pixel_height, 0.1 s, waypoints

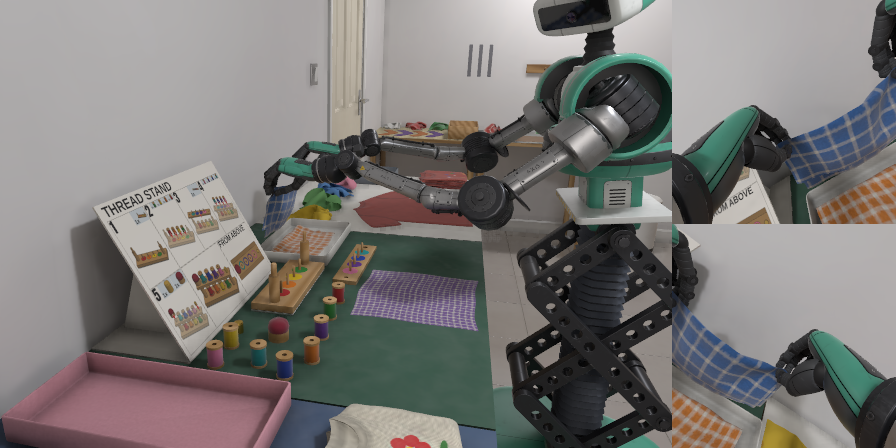R -102 316 1494, -61 79 1, -79 -61 8, 0, tips 16 43 122, 21 56 125, 4 56 124, -13 52 122, -28 54 109. L -147 321 1301, -57 78 26, 74 62 -26, 0, tips 16 -44 122, 21 -58 125, 4 -59 124, -12 -55 122, -27 -57 110. Base. Camera 496, 0 30 95, 100 -1 0

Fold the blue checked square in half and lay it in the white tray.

R296174176500501503501t501510496i500493498m500498499r500501500l500500500 L273192171501499503500t501491497i500507498m500500499r500500500l500500500 B500499500
